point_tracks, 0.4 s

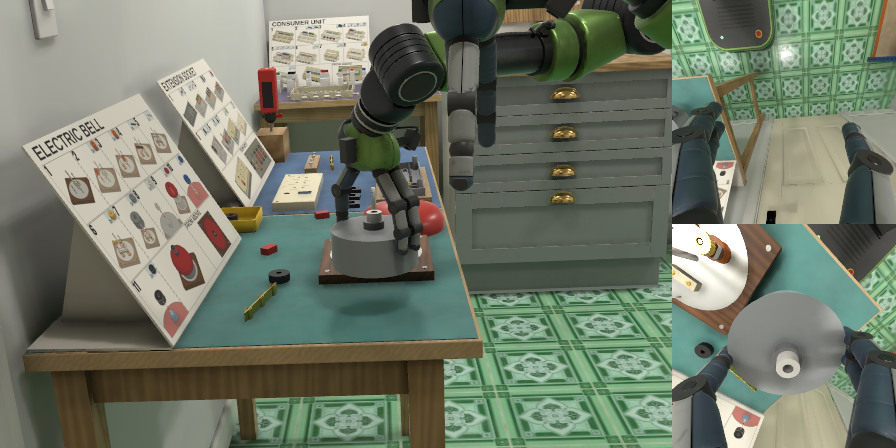R 49 9 1073, 5 95 29, 66 19 -73, 109, tips 0 -62 147, 12 64 147, -12 64 147. L 107 -61 647, 6 95 29, -22 30 -93, 126, tips 0 75 145, 12 -74 147, -12 -74 147. Base. Camera 1255, -6 -95 -30
0: (368.0, 142.1, 1.038)
1: (340.1, 220.9, 1.120)
2: (406.4, 239.5, 1.026)
3: (0.000, -0.062, 0.147)
4: (0.012, 0.064, 0.147)
5: (-0.012, 0.064, 0.147)
10: (465.9, -6.1, 0.612)
11: (460.4, 168.6, 0.580)
12: (472.6, 130.1, 0.715)
13: (0.000, 0.075, 0.145)
14: (0.012, -0.074, 0.147)
15: (-0.012, -0.074, 0.147)
base: (0.000, 0.000, 0.000)

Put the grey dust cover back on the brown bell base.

0: (365.0, 78.2, 1.072)
1: (341.8, 159.8, 1.149)
2: (398.5, 170.8, 1.066)
3: (0.000, -0.041, 0.149)
4: (0.012, 0.045, 0.149)
5: (-0.012, 0.046, 0.149)
10: (466.0, -6.1, 0.612)
11: (460.6, 168.7, 0.579)
12: (472.8, 130.3, 0.715)
